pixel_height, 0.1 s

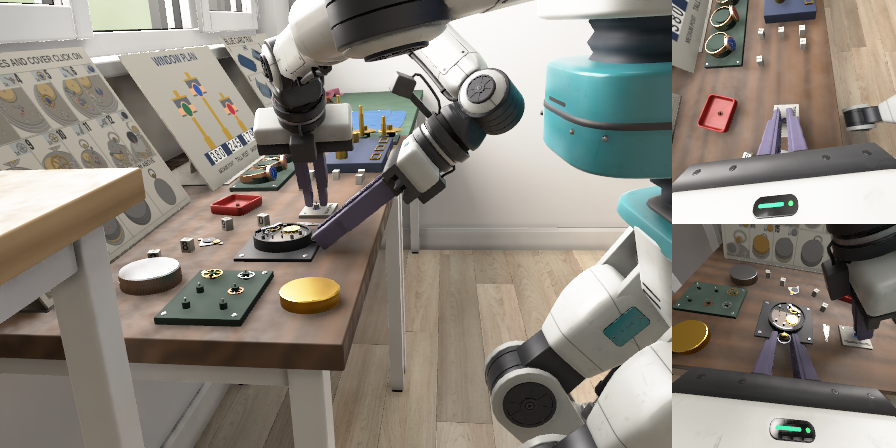R -26 253 749, -78 62 13, 16 0 99, 24. L -45 246 907, 4 82 57, 100 0 -6, 10. Base. Camera 272, -2 31 95, 100 6 0

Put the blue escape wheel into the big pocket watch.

R327232019500500500490 L315195026500500500496 B500500500
